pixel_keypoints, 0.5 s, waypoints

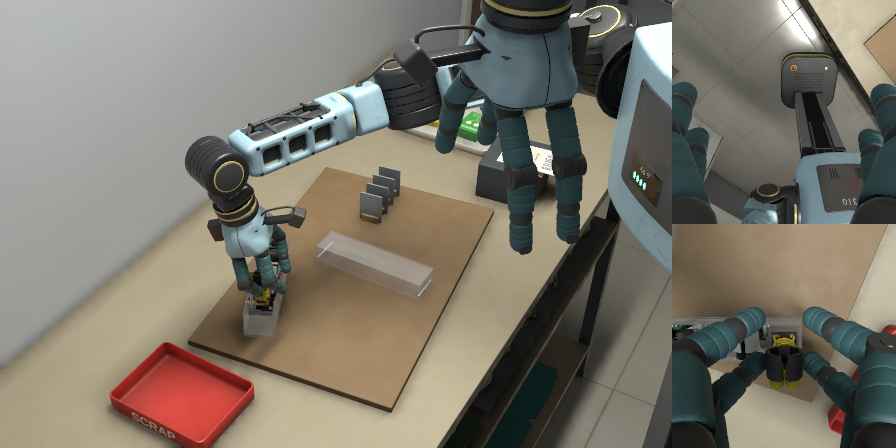R -96 78 1381, 28 70 66, -11 70 -70, 24, tips 19 -20 131, 19 20 131, -19 20 131, -19 -20 131. L 126 -34 706, 0 79 61, -32 -58 75, 112, tips 19 66 131, 19 -66 131, -19 -66 131, -19 66 131. Base. Camera 1040, 0 -79 -61

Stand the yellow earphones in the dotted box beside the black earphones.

R409514510438579510434609513t500499500i500500500m500496499r500504498 L685215500 B500500500
